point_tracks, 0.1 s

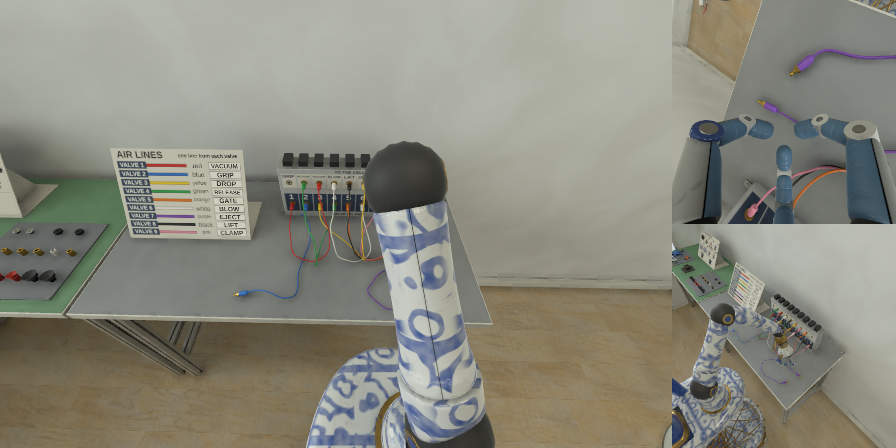R 265 79 804, 44 61 66, -90 25 37, 26, tips 0 -21 132, 18 10 133, -18 10 133. Base. Head 0 48. Camera 1594, 0 -67 -74
0: (414.8, 225.2, 0.725)
1: (433.0, 248.4, 0.795)
2: (417.1, 251.6, 0.812)
3: (0.000, -0.021, 0.132)
4: (0.018, 0.010, 0.133)
5: (-0.018, 0.010, 0.133)
base: (0.000, 0.000, 0.000)
head: (0.000, 0.837)

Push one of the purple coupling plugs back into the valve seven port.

0: (415.3, 229.5, 0.758)
1: (436.0, 248.4, 0.826)
2: (421.1, 253.3, 0.844)
3: (0.000, -0.022, 0.133)
5: (-0.018, 0.011, 0.133)
